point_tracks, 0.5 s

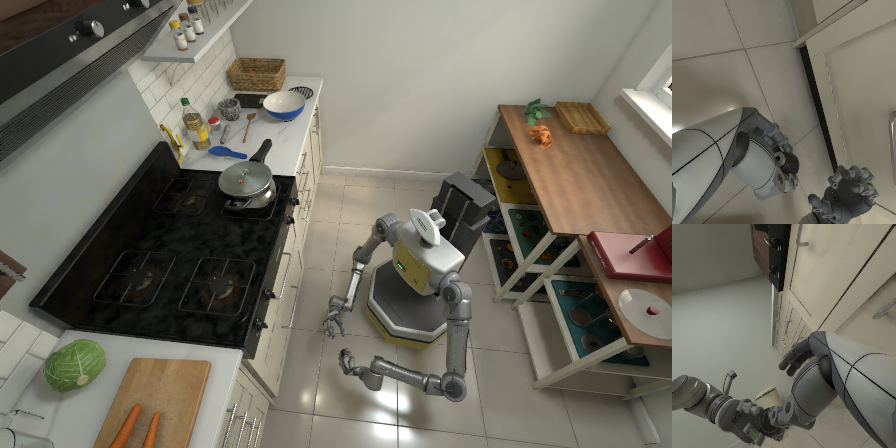R 10 584 1628, 40 70 -59, -75 -12 -65, 56, tips 13 15 134, 25 87 135, 7 87 135, -11 43 71. L 43 675 1600, -34 -61 71, 46 -77 -44, 30, tips 15 -26 134, 26 -71 135, 7 -73 135, -11 -46 60. Base. Camera 1935, -1 -64 -77
0: (328.1, 313.6, 1.699)
1: (342.2, 332.6, 1.653)
2: (331.5, 334.2, 1.603)
3: (0.013, 0.015, 0.134)
4: (0.025, 0.087, 0.135)
5: (0.007, 0.087, 0.135)
6: (-0.011, 0.043, 0.071)
10: (351.9, 375.0, 1.514)
11: (345.5, 349.9, 1.589)
12: (340.9, 355.5, 1.611)
13: (0.015, -0.026, 0.134)
14: (0.026, -0.071, 0.135)
15: (0.007, -0.073, 0.135)
16: (-0.011, -0.046, 0.060)
base: (0.000, 0.000, 0.000)

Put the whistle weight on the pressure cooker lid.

0: (330.1, 318.4, 1.694)
1: (344.1, 337.6, 1.648)
2: (333.5, 339.3, 1.599)
4: (0.025, 0.088, 0.136)
6: (-0.011, 0.044, 0.071)
10: (352.8, 371.8, 1.519)
11: (344.3, 347.3, 1.580)
12: (341.2, 350.6, 1.599)
13: (0.016, -0.037, 0.132)
14: (0.025, -0.065, 0.134)
15: (0.007, -0.067, 0.133)
